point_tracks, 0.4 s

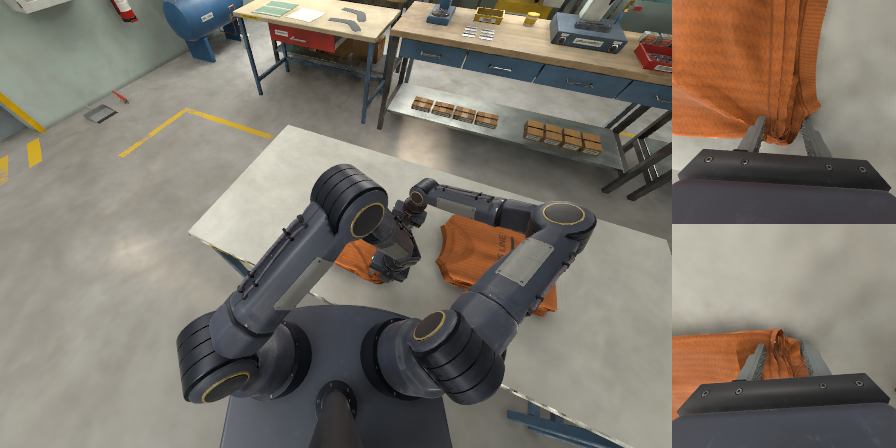R 245 10 891, -11 48 87, 90 42 -12, 51. L 154 176 787, -11 48 87, 90 42 -13, 51. Base. Head 0 58. Camera 1578, 0 -53 -85
0: (410.1, 209.1, 0.786)
1: (389.5, 221.6, 0.895)
2: (406.5, 229.4, 0.886)
10: (390.7, 262.7, 0.683)
11: (389.3, 279.0, 0.782)
12: (370.1, 269.6, 0.791)
base: (0.000, 0.000, 0.000)
head: (0.001, 1.011)

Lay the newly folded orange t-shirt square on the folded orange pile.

0: (408.0, 208.9, 0.789)
1: (389.3, 222.1, 0.897)
2: (403.5, 228.5, 0.889)
10: (388.6, 262.0, 0.685)
11: (386.0, 277.6, 0.786)
12: (370.0, 269.8, 0.793)
head: (-0.001, 1.011)
